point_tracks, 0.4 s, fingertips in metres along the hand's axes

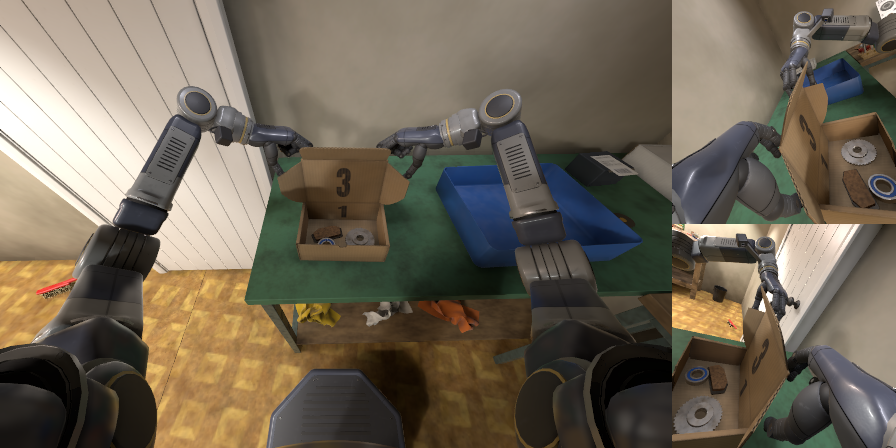R 141 -139 573, -36 61 70, -83 -55 5, 57, tips 15 11 124, 23 82 125, 7 83 125, -10 40 66, -22 39 60. L -99 -143 578, 36 63 69, -85 52 -3, 57, tips 15 -11 124, 24 -83 125, 6 -83 126, -10 -40 66, -22 -39 60. Base. Head 0 50. Camera 552, 0 -64 -77
0: (419.3, 125.7, 0.489)
1: (402.9, 176.9, 0.571)
2: (377.4, 160.8, 0.575)
3 thumb: (0.015, 0.011, 0.124)
4 index: (0.023, 0.082, 0.125)
5 middle: (0.007, 0.083, 0.125)
6 ring: (-0.010, 0.040, 0.066)
7 little: (-0.022, 0.039, 0.060)
10: (270.9, 124.0, 0.495)
11: (283.8, 175.2, 0.576)
12: (309.4, 159.9, 0.579)
13 thumb: (0.015, -0.011, 0.124)
14 index: (0.024, -0.083, 0.125)
15 middle: (0.006, -0.083, 0.126)
16 ring: (-0.010, -0.040, 0.066)
17 little: (-0.022, -0.039, 0.060)
base: (0.000, 0.000, 0.000)
head: (-0.001, 0.872)

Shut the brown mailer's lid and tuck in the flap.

0: (412.6, 137.2, 0.480)
1: (390.3, 186.8, 0.560)
2: (369.1, 165.4, 0.570)
4 index: (0.023, 0.083, 0.125)
6 ring: (-0.010, 0.040, 0.067)
7 little: (-0.021, 0.040, 0.059)
10: (276.8, 135.7, 0.485)
11: (295.8, 185.3, 0.565)
12: (317.3, 164.5, 0.573)
13 thumb: (0.016, -0.011, 0.124)
17 little: (-0.021, -0.039, 0.060)
